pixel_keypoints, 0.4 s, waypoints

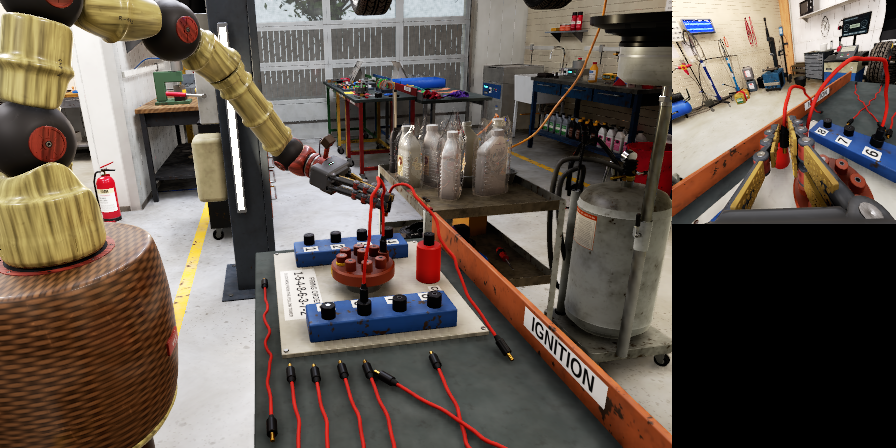R 108 -60 1157, 82 41 -41, -56 40 -72, 14. Base. Camera 548, -4 -94 -34

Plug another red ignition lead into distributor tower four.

R487481515534492509529496516 B500500500
